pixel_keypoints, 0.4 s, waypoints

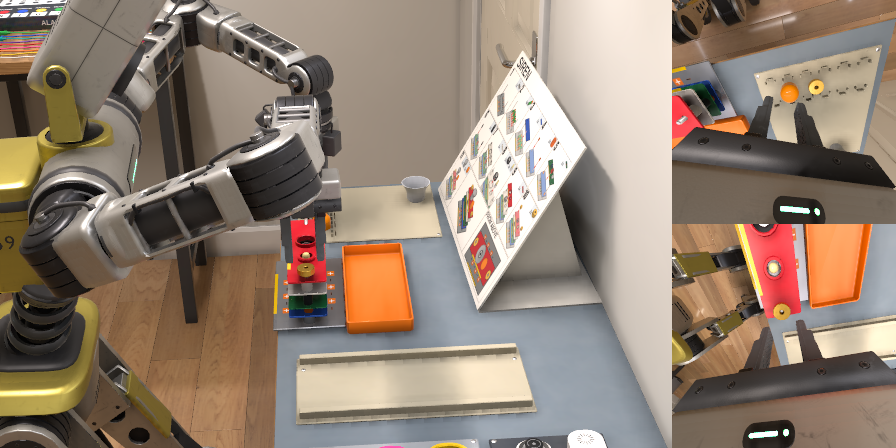R -45 41 1590, 4 88 46, 100 -7 4, 34. L -33 -57 1893, 4 88 47, 40 -44 80, 31. Base. Camera 912, -5 -88 -47

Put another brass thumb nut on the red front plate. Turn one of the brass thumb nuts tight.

R463421509449533509486529509 L478353532482437532483455530 B500500500
